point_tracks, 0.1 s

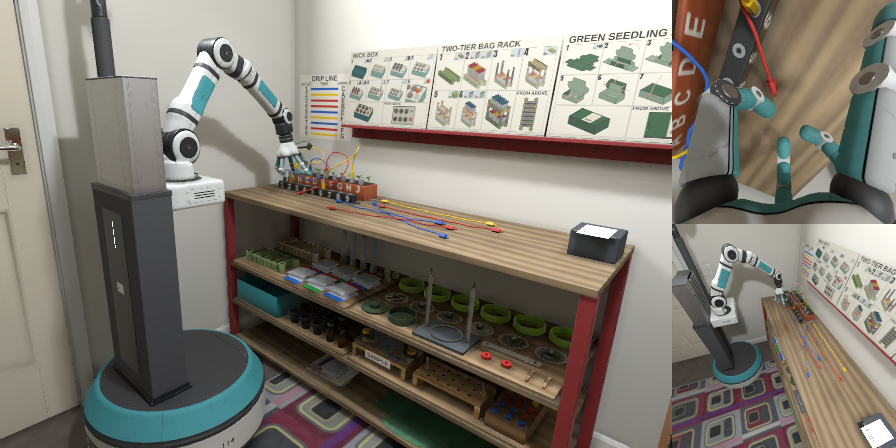R -188 -209 1868, 15 95 28, -91 25 -33, 40, tips 0 -28 133, 112 -36 130, 16 23 133, -17 22 132, -111 -36 131. Base. Camera 1173, 2 -96 -27
0: (286.9, 147.7, 1.834)
1: (298.5, 173.7, 1.878)
2: (285.5, 176.5, 1.858)
3: (0.000, -0.028, 0.133)
4: (0.112, -0.036, 0.130)
5: (0.016, 0.023, 0.133)
6: (-0.017, 0.022, 0.132)
7: (-0.111, -0.036, 0.131)
base: (0.000, 0.000, 0.000)

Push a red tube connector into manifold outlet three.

0: (289.6, 153.3, 1.855)
1: (305.2, 176.7, 1.896)
2: (292.8, 181.7, 1.881)
4: (0.113, -0.037, 0.129)
6: (-0.018, 0.023, 0.132)
7: (-0.113, -0.037, 0.128)
